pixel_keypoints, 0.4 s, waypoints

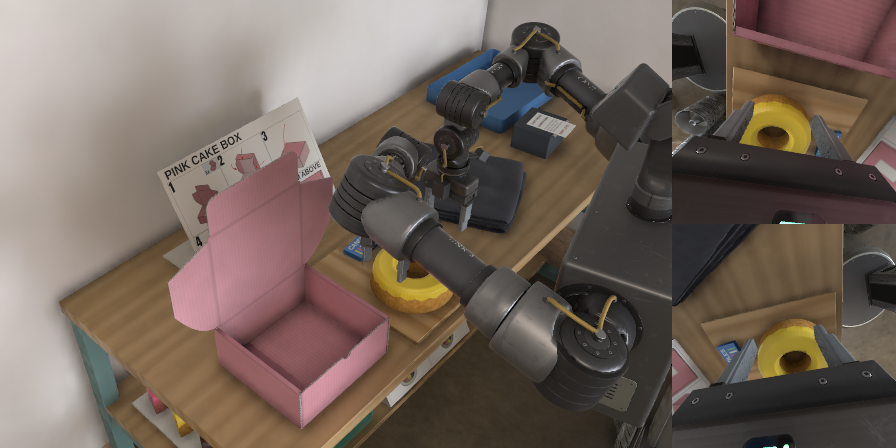R 243 -17 1657, -1 77 64, 74 44 -51, 80. L 99 85 1533, 0 77 64, -75 -43 51, 80. Base. Camera 1188, 1 -77 -64

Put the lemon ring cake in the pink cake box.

R612450520 L549522523527570521564604522 B500500500
